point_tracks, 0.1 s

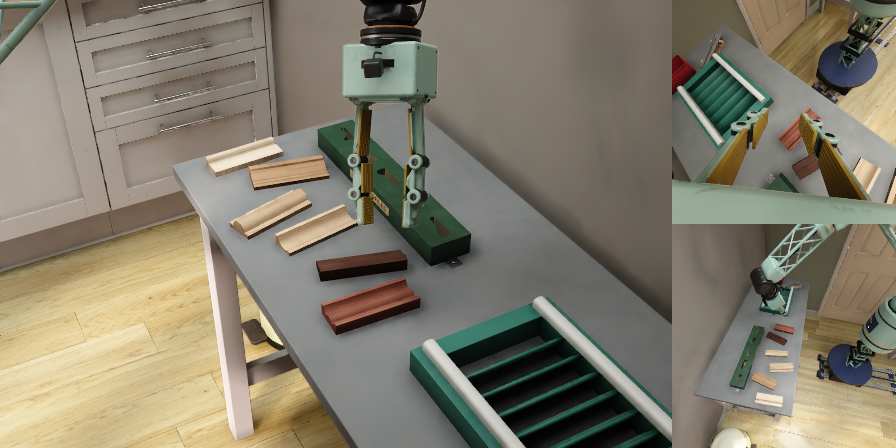R 77 -22 1303, -1 100 9, -87 -6 50, 62. Camera 968, -2 -80 -60
0: (388.1, 127.0, 1.292)
1: (411.8, 209.7, 1.283)
2: (362.4, 207.0, 1.324)

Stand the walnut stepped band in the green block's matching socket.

0: (391.3, 132.8, 1.333)
1: (403.3, 215.5, 1.332)
2: (361.9, 204.6, 1.383)
